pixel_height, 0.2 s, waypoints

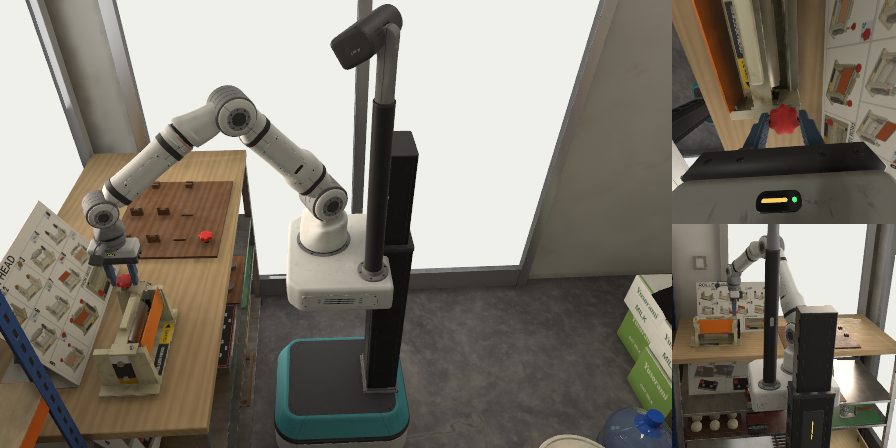R -530 937 949, 0 100 -1, -100 0 -7, 42. Base. Camera 1099, 0 62 78, 100 -1 0

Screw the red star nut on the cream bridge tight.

R124279161501563499494 B500500500
